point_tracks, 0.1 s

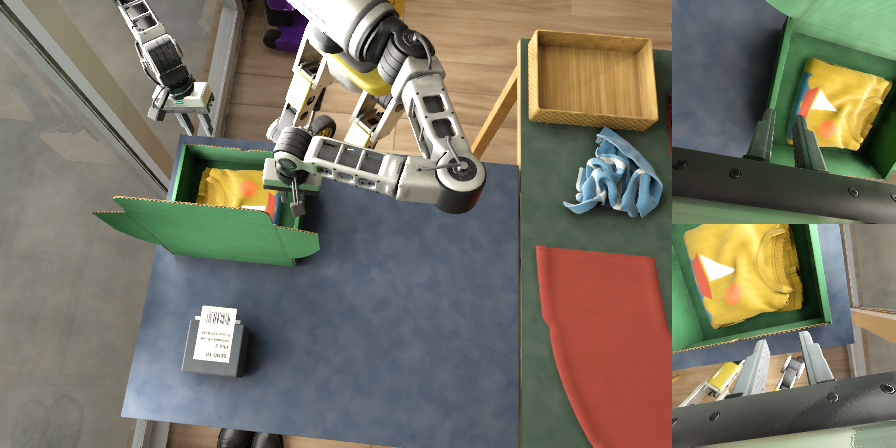R -309 -214 1181, 12 54 83, -98 -5 17, 35. L -94 -57 1115, -9 36 93, -99 -12 -5, 21. Base. Camera 1220, 0 -29 -96
0: (178.9, 88.3, 1.081)
1: (209.7, 128.6, 1.176)
2: (187.1, 128.1, 1.185)
10: (292.0, 170.5, 1.004)
11: (281.6, 195.1, 1.114)
12: (300.6, 197.4, 1.116)
base: (0.000, 0.000, 0.000)

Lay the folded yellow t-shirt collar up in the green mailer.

0: (178.9, 88.4, 1.081)
1: (209.7, 128.6, 1.176)
2: (187.1, 128.1, 1.186)
10: (290.6, 170.2, 1.005)
11: (280.7, 194.9, 1.115)
12: (299.6, 197.1, 1.117)
